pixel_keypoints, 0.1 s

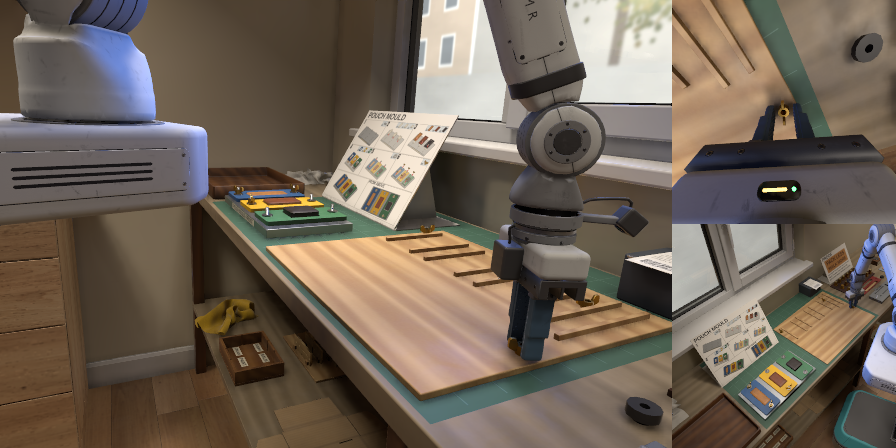R 212 131 519, -5 97 25, 5 25 -97, 26. Base. Camera 270, 5 -97 -24

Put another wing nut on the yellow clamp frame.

R703519500683665476691678524 B500500500
